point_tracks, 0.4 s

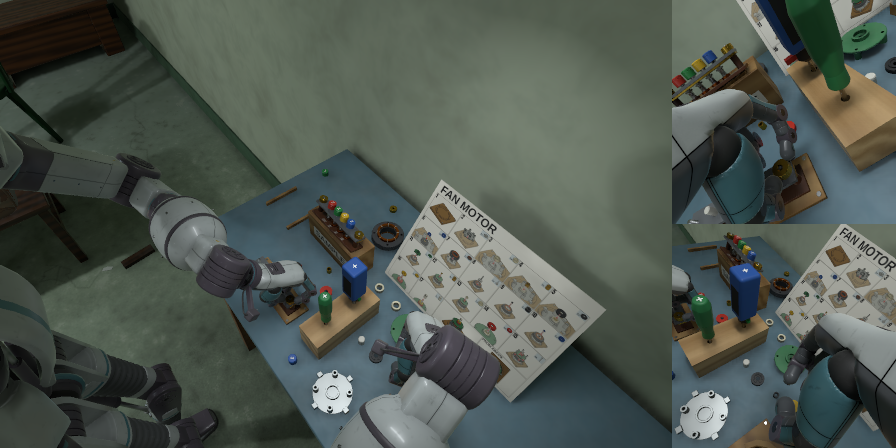R 116 257 810, -27 67 69, 32 -61 72, 8, tips 24 38 133, 26 78 136, 9 54 92. L -113 186 1063, 2 61 79, -80 48 -35, 2, tips 11 -42 134, 40 -71 135, 9 -56 87. Base. Camera 999, -2 -62 -79
0: (423.7, 328.2, 0.728)
1: (395.4, 366.9, 0.800)
2: (398.5, 354.5, 0.820)
3: (0.024, 0.038, 0.133)
4: (0.026, 0.078, 0.136)
5: (0.009, 0.054, 0.092)
10: (283.3, 273.4, 0.968)
11: (285.3, 301.3, 1.059)
12: (292.6, 296.5, 1.066)
13: (0.011, -0.042, 0.134)
14: (0.040, -0.071, 0.135)
15: (0.009, -0.056, 0.087)
base: (0.000, 0.000, 0.000)

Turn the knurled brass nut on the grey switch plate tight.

0: (423.6, 328.0, 0.728)
1: (395.4, 366.8, 0.800)
2: (398.5, 354.3, 0.820)
4: (0.027, 0.078, 0.136)
10: (283.5, 273.3, 0.969)
11: (283.7, 302.3, 1.058)
12: (294.6, 295.2, 1.069)
13: (0.024, -0.035, 0.134)
14: (0.028, -0.078, 0.135)
15: (0.009, -0.056, 0.086)
